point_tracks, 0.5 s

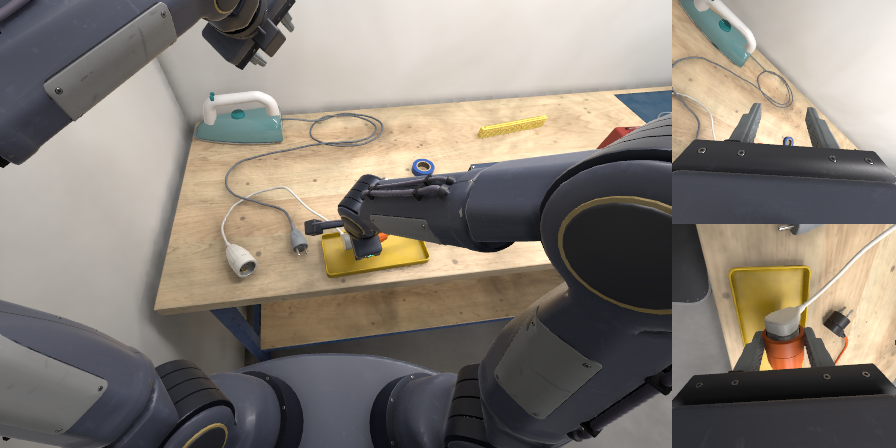R 47 32 655, 0 27 96, -23 -94 26, 49. L -99 -283 469, 10 -27 96, 70 -67 -26, 56. Camera 629, 0 -58 -82
0: (361.1, 223.0, 0.539)
1: (360.8, 253.2, 0.646)
2: (352.7, 222.8, 0.663)
10: (240.4, 8.3, 0.354)
11: (287.6, 19.3, 0.459)
12: (255.8, 59.9, 0.479)

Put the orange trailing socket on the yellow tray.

0: (360.6, 227.2, 0.545)
1: (360.4, 253.4, 0.653)
2: (353.3, 227.4, 0.668)
10: (229.5, -12.4, 0.344)
11: (282.2, 5.3, 0.450)
12: (250.7, 48.0, 0.470)
